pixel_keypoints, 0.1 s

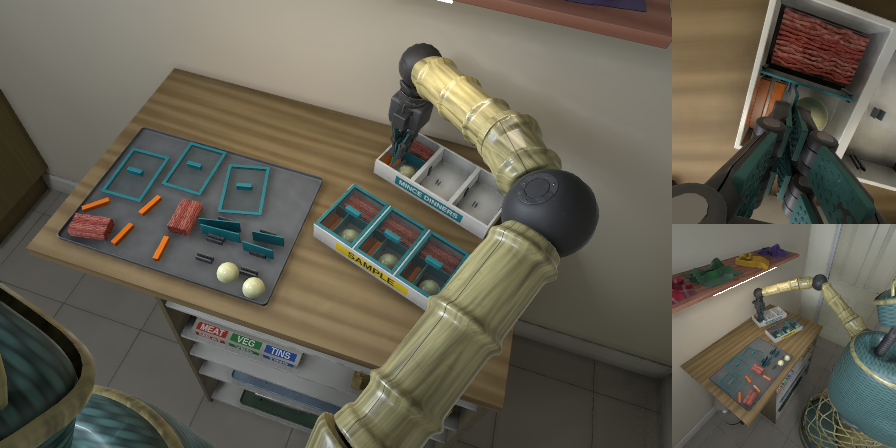R 156 -183 1205, -6 58 82, 79 53 -31, 2. Base. Camera 954, 5 -58 -82

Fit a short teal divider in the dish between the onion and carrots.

R572330505561384504566389506 B500500500
